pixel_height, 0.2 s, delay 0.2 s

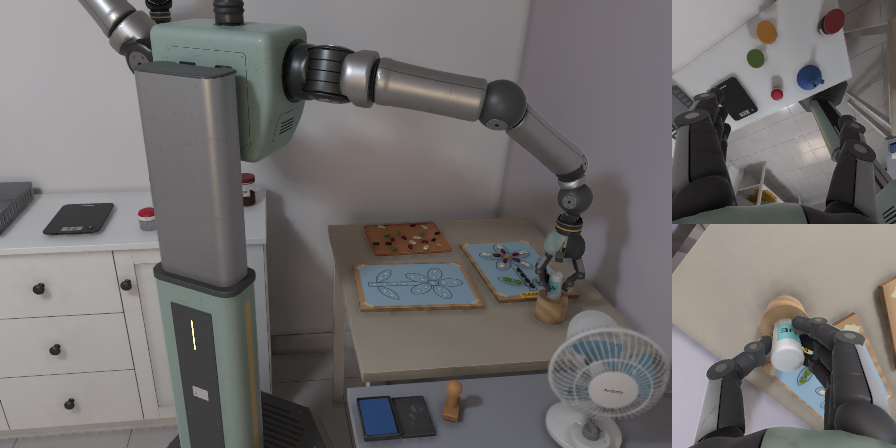R 565 736 1177, 1 100 -1, -91 1 42, 27, tips 0 -21 145, 23 18 146, 0 24 147, -23 18 146. L -508 331 1701, 0 100 0, 91 0 -42, 126, tips 0 76 145, 23 -74 147, 0 -74 147, -23 -74 147. Base. Camera 839, 1 44 90, 100 -1 0

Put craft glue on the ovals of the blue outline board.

R556282102500500500543t500467506i500548503m500527504r500548503 L166072507500500500500 B500500500
